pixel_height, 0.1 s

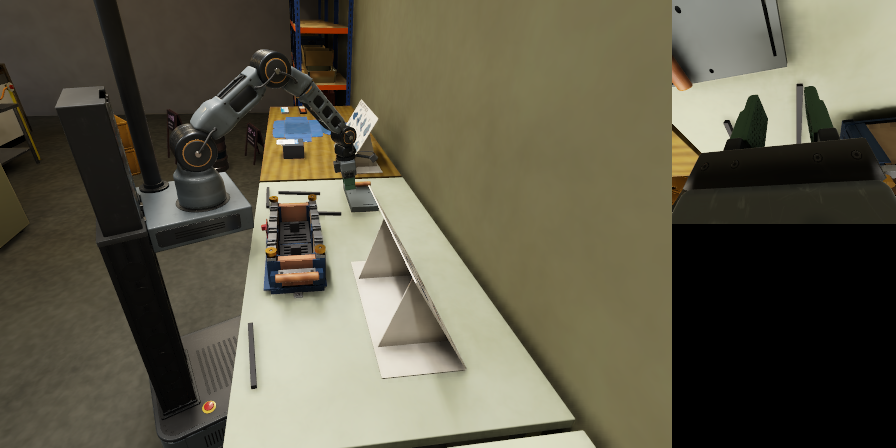R 58 557 1241, 14 99 4, 12 2 -99, 44. Base. Camera 682, 1 51 86, 100 -2 0

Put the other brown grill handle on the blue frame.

R351179117501500498500 B500500500
